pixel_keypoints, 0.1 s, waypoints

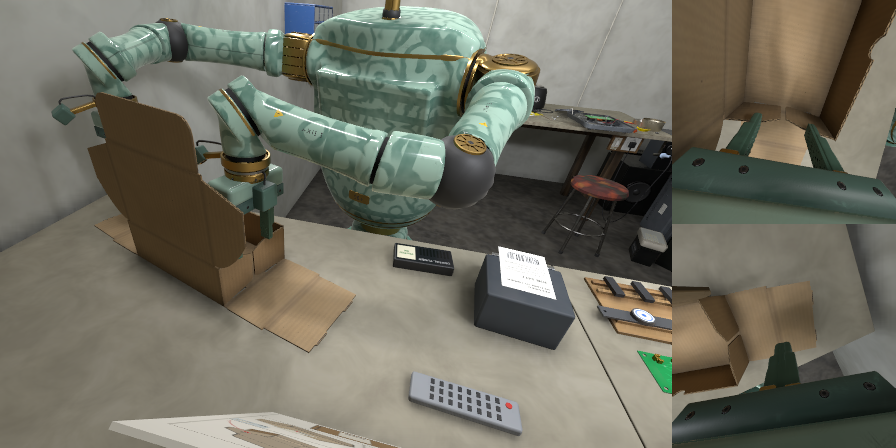R -410 -101 684, -7 84 53, -87 -32 38, 0. L -141 27 559, -8 84 53, 53 -42 74, 61. Base. Camera 414, 6 -85 -53

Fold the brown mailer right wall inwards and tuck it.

R274348549293434546288429546 L411433512434513514397549508 B500500500
